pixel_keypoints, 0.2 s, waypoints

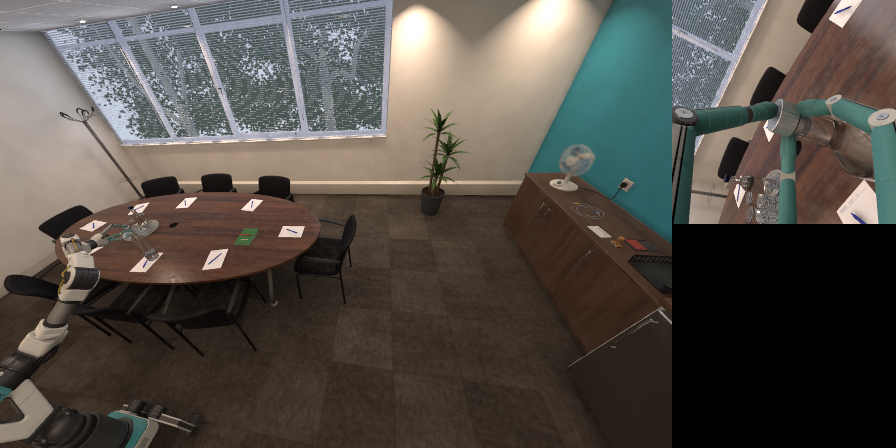R -1403 31 1507, 17 -42 89, 5 91 42, 23, tips 0 -12 198, 15 11 199, -16 15 198. Base. Camera 1298, -9 -77 -63

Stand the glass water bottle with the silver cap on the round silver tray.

R273518498290498495293512502t501524491i448470465m549472469 B522493500
